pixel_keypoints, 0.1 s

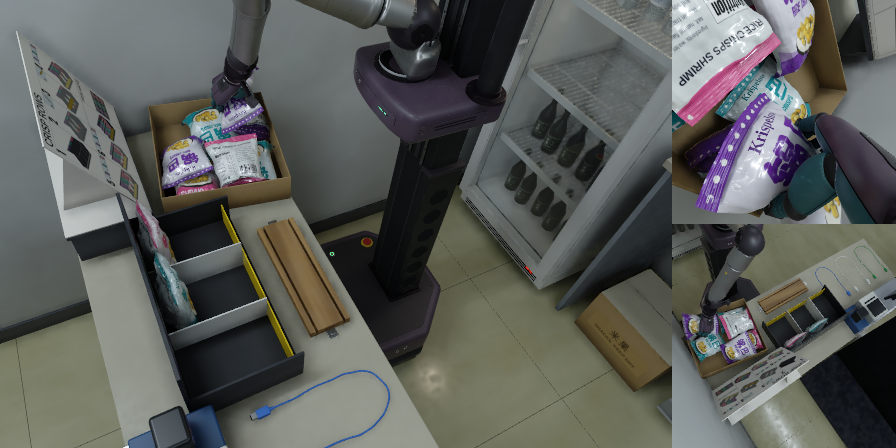R -279 -347 1472, 22 3 98, -91 36 20, 65, tips 16 6 124, 21 86 125, 4 86 125, -13 82 122, -27 83 109. Base. Camera 1896, 8 -63 -77

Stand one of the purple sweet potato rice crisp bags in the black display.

R384286485414297487392313485t500503500i500497500m500499500r500498500l499500500
